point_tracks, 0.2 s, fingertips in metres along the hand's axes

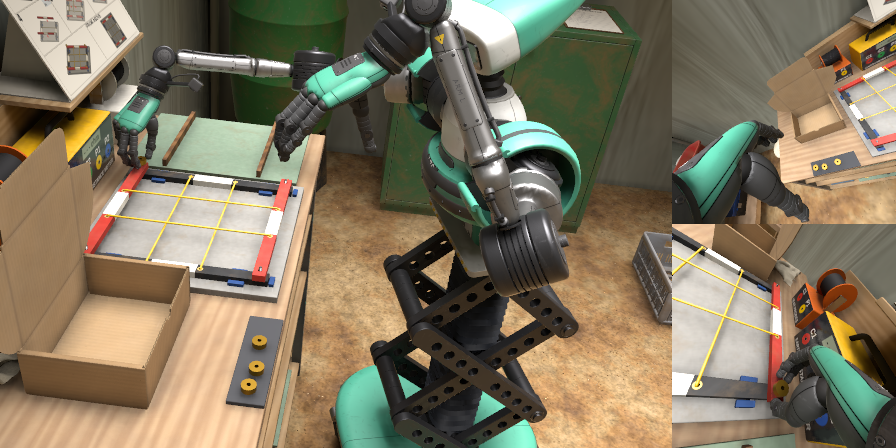R -430 -146 1569, -9 83 55, -48 45 -76, 30, tips 15 25 124, 24 70 126, 7 69 125, -10 40 66, -22 39 60. L -12 -105 945, -9 83 55, 98 -2 20, 96, tips 15 12 123, 21 -106 124, 4 -106 125, -13 -107 122, -28 -104 102. Base. Camera 1701, 9 -83 -55
0: (137.3, 107.1, 1.503)
1: (148.2, 152.7, 1.588)
2: (132.7, 161.3, 1.550)
3 thumb: (0.015, 0.025, 0.124)
4 index: (0.024, 0.070, 0.126)
5 middle: (0.007, 0.069, 0.125)
6 ring: (-0.010, 0.040, 0.066)
7 little: (-0.022, 0.039, 0.060)
10: (334.2, 57.4, 0.879)
11: (368.4, 143.8, 0.956)
12: (282.7, 143.9, 0.933)
13 thumb: (0.015, 0.012, 0.123)
14 index: (0.021, -0.106, 0.124)
15 middle: (0.004, -0.106, 0.125)
16 ring: (-0.013, -0.107, 0.122)
17 little: (-0.028, -0.104, 0.102)
base: (0.000, 0.000, 0.000)

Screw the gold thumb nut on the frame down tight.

0: (137.2, 107.2, 1.503)
1: (147.6, 153.1, 1.587)
2: (133.1, 161.2, 1.552)
3 thumb: (0.015, 0.027, 0.124)
4 index: (0.024, 0.066, 0.126)
5 middle: (0.007, 0.066, 0.125)
10: (334.3, 57.5, 0.879)
11: (368.4, 143.8, 0.956)
12: (282.7, 143.9, 0.933)
